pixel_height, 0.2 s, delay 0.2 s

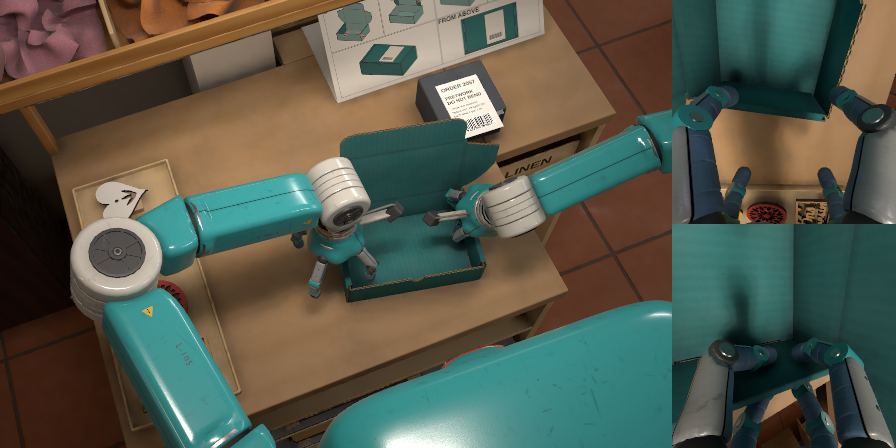R 186 1126 585, -15 89 43, 60 -26 76, 11, tips 0 -18 119, 18 0 121, 0 7 120, -7 0 120. L -30 1070 481, -4 100 2, 89 5 -45, 104, tips 0 59 123, 59 0 123, 0 -58 123, -59 0 123. Base. Camera 1168, -2 89 45, 100 2 0

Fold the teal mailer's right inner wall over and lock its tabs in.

R463209043500494501489t500507496i477500486m500480484r519500486 L350274132518530462501t500500499i500500500m500500500r500500500 B500500500
